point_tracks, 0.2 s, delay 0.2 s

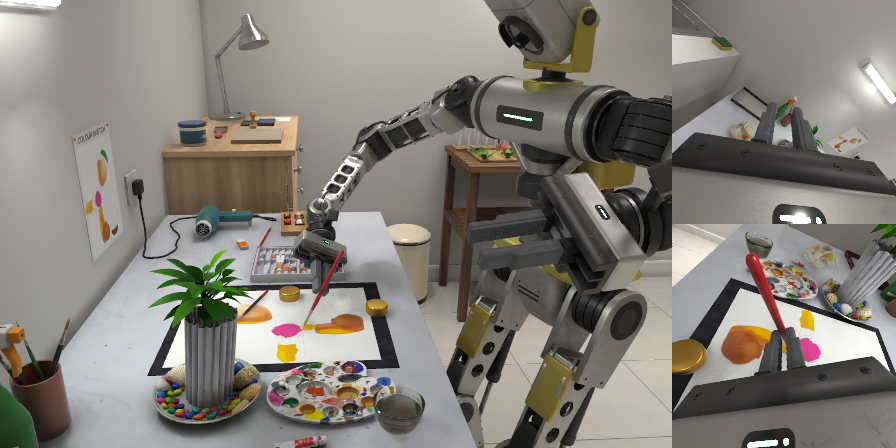R -32 133 1101, 3 75 -67, -84 -35 -42, 8. L 140 20 497, -99 14 -9, -16 -74 66, 22. Base. Camera 572, 0 -94 -34
0: (319.3, 242.4, 1.180)
1: (325.4, 289.1, 1.106)
2: (313.9, 285.1, 1.095)
10: (605.8, 226.5, 0.509)
11: (477.6, 227.5, 0.511)
12: (493.2, 261.7, 0.484)
base: (0.000, 0.000, 0.000)

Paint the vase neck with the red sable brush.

0: (320.4, 241.9, 1.183)
1: (324.8, 288.0, 1.107)
2: (316.5, 285.1, 1.099)
10: (606.0, 226.6, 0.508)
11: (477.7, 227.5, 0.511)
12: (493.3, 261.7, 0.483)
